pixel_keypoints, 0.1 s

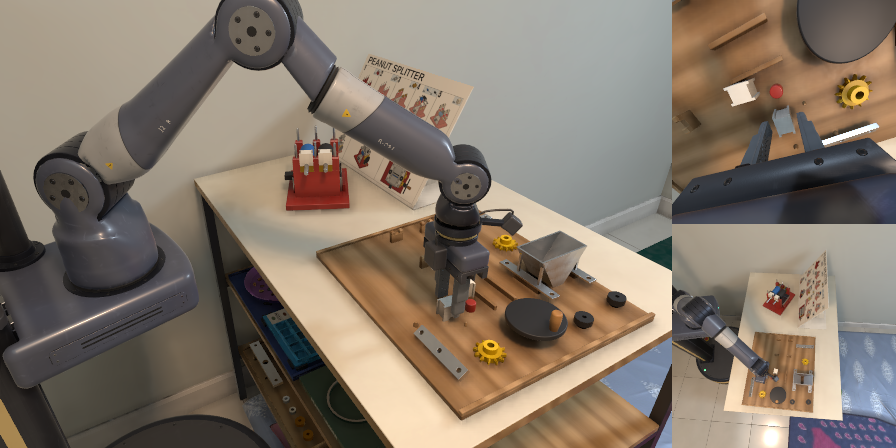R 187 121 826, 3 86 51, 36 47 -81, 38. Base. Camera 1423, -3 -86 -51

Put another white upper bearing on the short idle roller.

R618521503
